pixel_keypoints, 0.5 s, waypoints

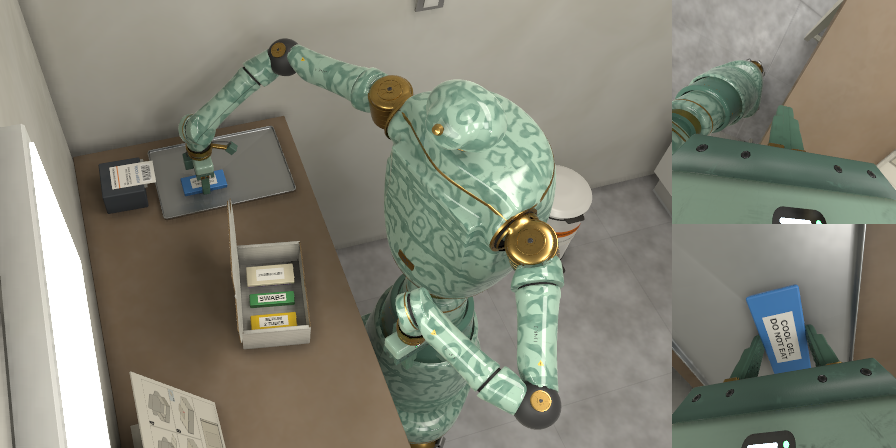R -366 -119 2136, -6 58 81, 32 78 -54, 57. L 158 305 1706, -1 64 77, -82 43 -37, 0. Base. Camera 1705, 5 -58 -81

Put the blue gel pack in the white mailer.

R363363468363395469370423470 L575661500566708500574701500 B500500500
